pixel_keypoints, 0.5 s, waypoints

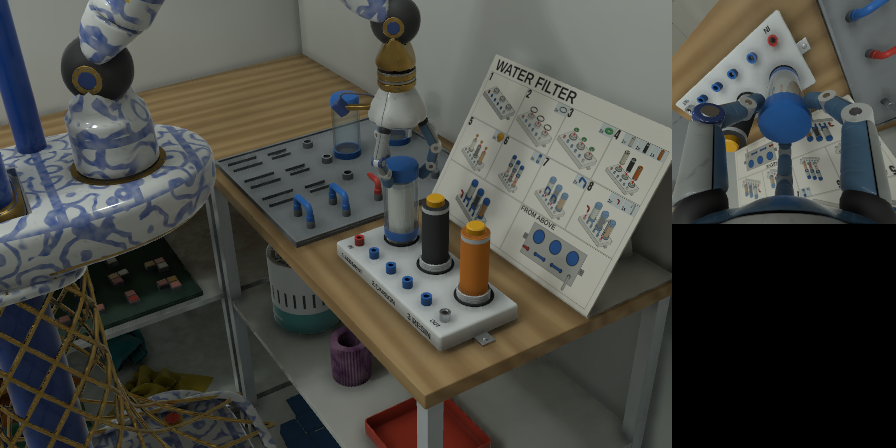R 103 -87 1325, 6 85 52, 57 -46 68, 53, tips 0 -33 146, 30 16 146, -31 20 146. Base. Camera 782, -6 -85 -52

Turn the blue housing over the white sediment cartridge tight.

R560318500544420522579420478t500513496i482492494m516488495 B500500500
